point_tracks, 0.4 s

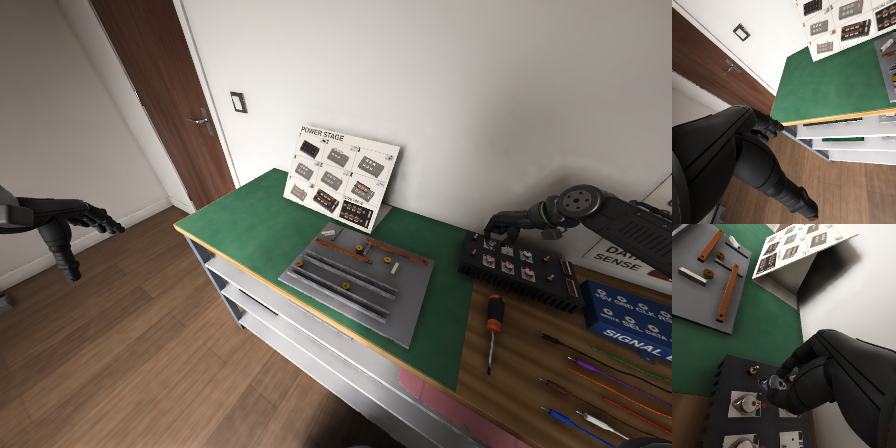R 426 48 607, 0 76 65, -56 -54 63, 7, tips 13 25 104, 14 51 106, 6 38 53, -9 36 47, -18 35 43. L -376 40 352, 0 76 65, 13 64 -75, 81, tips 13 10 103, 18 -89 104, 3 -90 105, -11 -90 102, -24 -88 86. Base. Camera 543, 0 -76 -65
0: (515.5, 204.6, 0.529)
1: (497.3, 243.5, 0.598)
2: (487.4, 237.7, 0.615)
3: (0.013, 0.025, 0.104)
4: (0.014, 0.051, 0.106)
5: (0.006, 0.038, 0.053)
6: (-0.009, 0.036, 0.047)
7: (-0.018, 0.035, 0.043)
10: (27.6, 180.7, 0.274)
11: (71.4, 274.2, 0.314)
12: (115.2, 227.1, 0.390)
13: (0.013, 0.010, 0.103)
14: (0.018, -0.089, 0.104)
15: (0.003, -0.090, 0.105)
16: (-0.011, -0.090, 0.102)
17: (-0.024, -0.088, 0.086)
base: (0.000, 0.000, 0.000)

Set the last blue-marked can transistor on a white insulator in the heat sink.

0: (537.0, 205.7, 0.563)
1: (516.3, 241.8, 0.634)
2: (509.0, 237.6, 0.647)
3: (0.015, 0.037, 0.101)
4: (0.015, 0.039, 0.102)
5: (0.005, 0.038, 0.053)
10: (28.4, 180.6, 0.275)
11: (71.8, 274.1, 0.315)
12: (115.5, 227.0, 0.391)
